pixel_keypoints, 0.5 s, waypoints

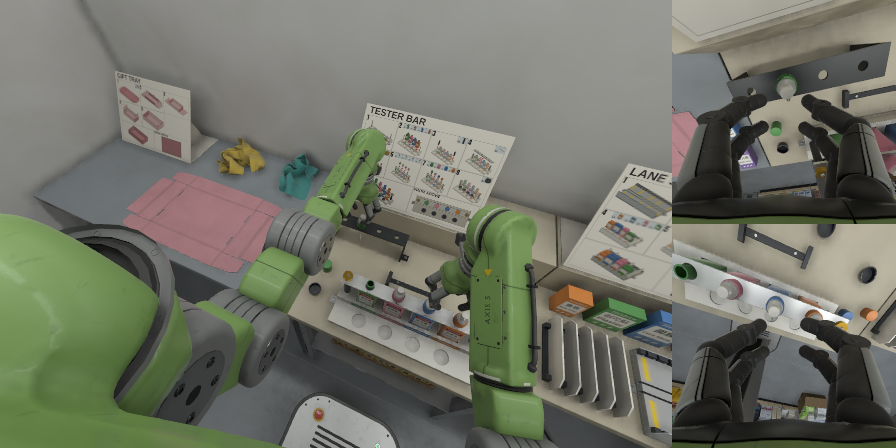R 254 167 635, 0 60 80, 100 4 -3, 37, tips 18 -26 147, 18 26 147, -18 26 146, -18 -26 147. L 71 -31 867, 0 60 80, 78 50 -38, 37, tips 18 27 147, 18 -27 147, -18 -27 147, -18 26 147. Base. Camera 845, 0 -60 -80

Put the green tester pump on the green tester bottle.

R610600621582632598607628608t500500500i500500500m500500500r500500500 L525442500529489502516478498t500500500i500500500m500500500r500500500 B500500500
